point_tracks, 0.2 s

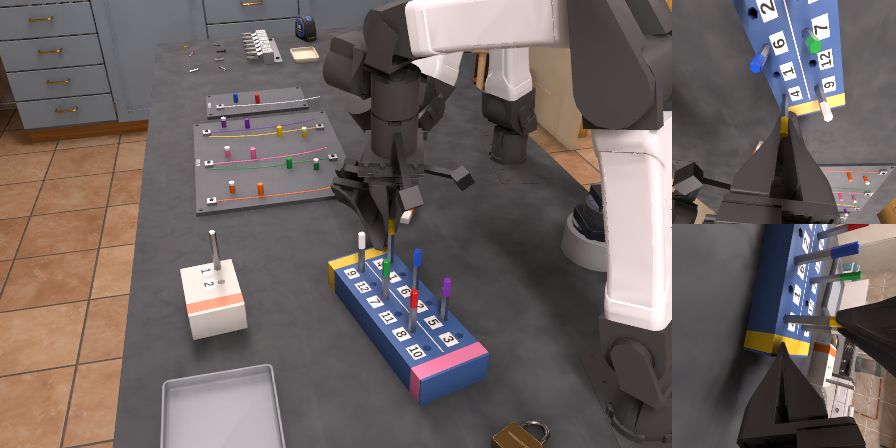R 62 26 869, -35 88 -34, -24 -43 -87, 0. L 72 -1 809, 4 74 68, -100 -3 8, 8. Camera 555, -2 -83 -56
0: (406.2, 168.4, 0.909)
1: (381.0, 244.3, 0.877)
2: (378.4, 238.5, 0.860)
10: (393.1, 146.4, 0.728)
11: (379.9, 222.0, 0.810)
12: (401.4, 222.6, 0.808)

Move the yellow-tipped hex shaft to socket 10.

0: (406.3, 168.2, 0.909)
1: (381.1, 244.1, 0.878)
2: (378.5, 238.3, 0.860)
10: (393.3, 137.7, 0.721)
11: (383.0, 214.9, 0.803)
12: (398.6, 215.3, 0.802)
